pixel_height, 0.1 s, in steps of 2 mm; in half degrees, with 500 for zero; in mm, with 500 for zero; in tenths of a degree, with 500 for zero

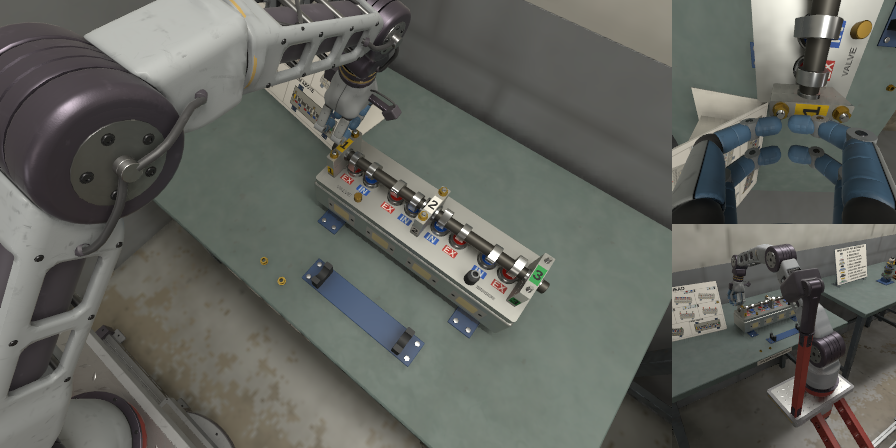R 2 582 479, -16 98 11, -57 0 -82, 5, tips 18 -9 129, 18 12 130, -18 12 130, -18 -11 130. Base. Camera 1639, -1 91 42, 100 1 0

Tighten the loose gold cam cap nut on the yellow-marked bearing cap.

R345128528500500500524t501483504i500507500m500508500r500492500 B500499498
